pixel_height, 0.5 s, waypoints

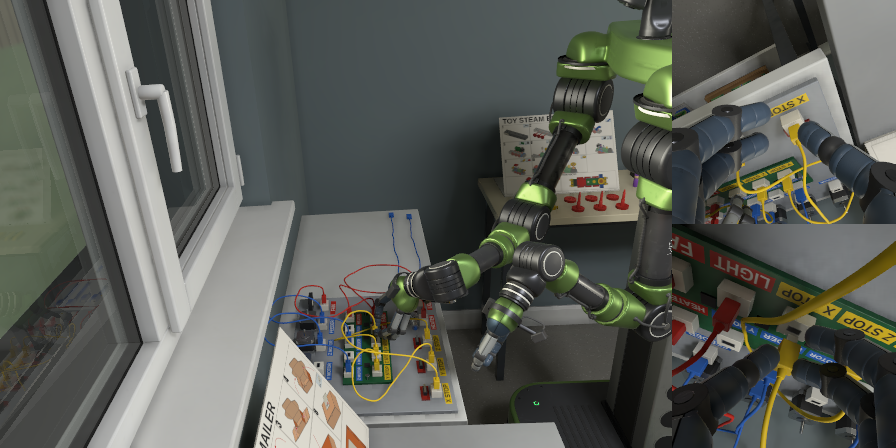R 42 813 1097, -53 85 8, 34 30 -89, 11, tips 0 -12 146, 12 22 147, -12 11 144. L 236 771 907, -38 93 2, -51 -19 -84, 18, tips 0 18 146, 12 -17 147, -12 -17 146. Base. Camera 877, -3 44 90, 100 8 0

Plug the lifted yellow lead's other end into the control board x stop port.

R379329054500500499489t500518492i500500500m500477488 L479359105500500500499t500500500i500500500m500501500 B500500500
